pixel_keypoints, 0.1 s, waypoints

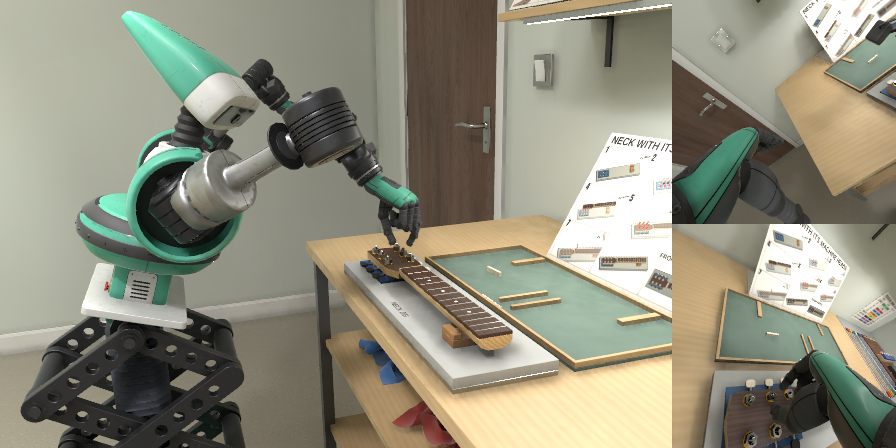R 131 31 1260, 5 97 24, 94 4 -34, 10, tips 16 29 124, 15 65 125, 6 44 69, -10 40 62, -22 40 56. L -73 -173 1542, 5 97 25, -96 11 -24, 96, tips 15 12 123, 21 -106 124, 4 -106 125, -13 -107 122, -28 -104 102. Base. Camera 432, -5 -97 -25

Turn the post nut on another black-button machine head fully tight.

R559435499551524492569521505t499499501i500500500m500500502r500500502l500500502 L467321500447397500492391500 B500500500
